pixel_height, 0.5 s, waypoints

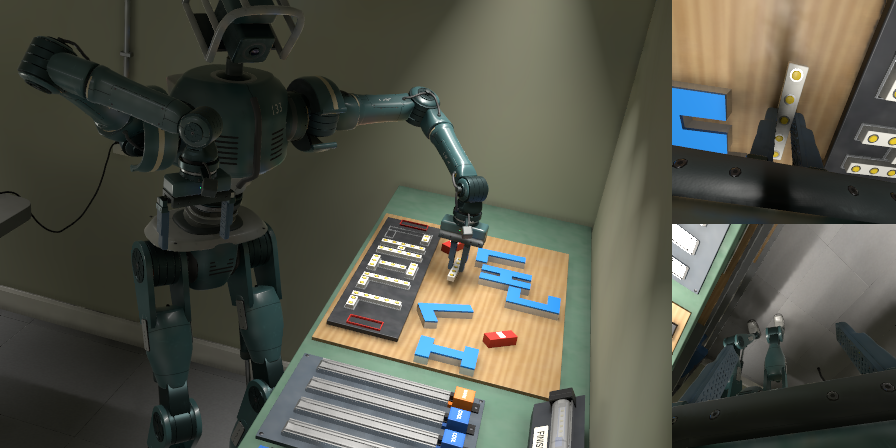R -174 689 1376, 0 100 0, -83 0 -56, 110. L 417 939 1872, 0 100 2, -94 -1 34, 17. Base. Camera 977, 5 42 91, 99 -12 0

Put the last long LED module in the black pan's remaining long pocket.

R194235288 L446246065500458500494 B500500500
